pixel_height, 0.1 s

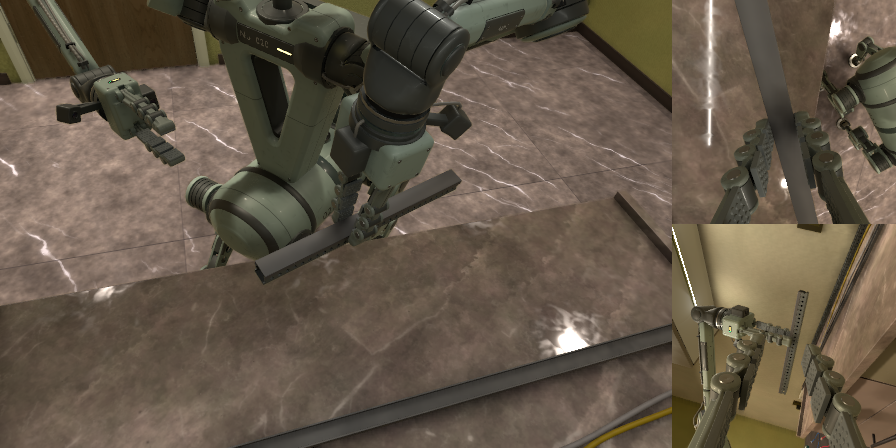R -213 444 534, 66 -15 -73, 10 99 -11, 38. L 40 426 381, -13 99 10, -56 -16 82, 22. Camera 578, 4 75 66, 100 -5 0

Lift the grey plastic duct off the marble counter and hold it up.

R167144128490495485500 L324202159504490504494
